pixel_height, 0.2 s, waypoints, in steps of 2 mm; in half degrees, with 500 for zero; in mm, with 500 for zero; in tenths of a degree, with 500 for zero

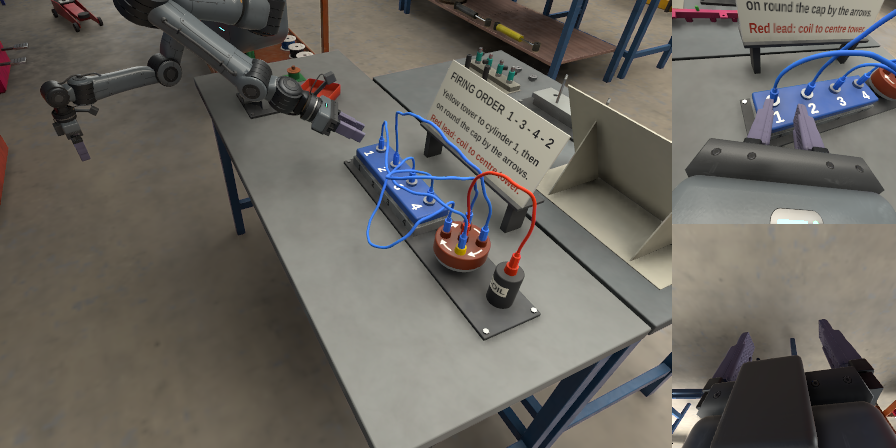R -887 880 1307, 0 100 0, -58 0 82, 94. L 56 622 1003, 87 49 -2, -1 -1 -100, 31. Base. Camera 1553, 0 69 73, 100 0 0

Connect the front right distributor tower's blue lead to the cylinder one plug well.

R080149336500500500500 L343129477500500500562 B500501500
